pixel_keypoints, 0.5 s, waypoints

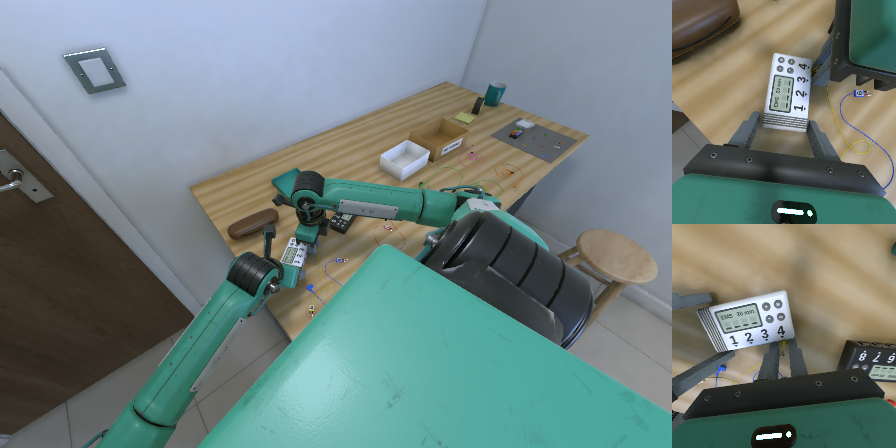R -63 63 767, -1 65 76, 26 -73 63, 15. L -127 123 723, 14 12 98, 97 19 -17, 70. Camera 642, 0 -66 -75

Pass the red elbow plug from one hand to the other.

R475484487475535488479521489 L431571471465573475434562477
